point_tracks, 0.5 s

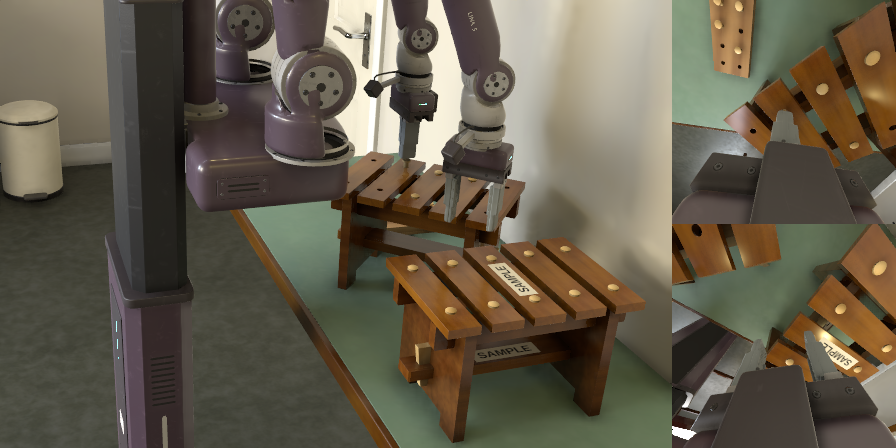R 210 -11 1454, -5 90 43, 91 22 -36, 56. L 135 -138 1767, -5 90 42, 33 42 -85, 0. Base. Camera 842, 5 -91 -42
0: (479.0, 143.2, 1.403)
1: (446.9, 210.4, 1.468)
2: (494.1, 221.0, 1.441)
10: (411.8, 88.7, 1.716)
11: (408.4, 151.9, 1.758)
12: (404.2, 148.2, 1.775)
base: (0.000, 0.000, 0.000)

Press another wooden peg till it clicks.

0: (478.7, 143.1, 1.403)
1: (446.6, 210.4, 1.468)
2: (493.8, 220.9, 1.440)
10: (410.5, 96.1, 1.722)
11: (407.2, 158.9, 1.764)
12: (402.9, 155.1, 1.781)
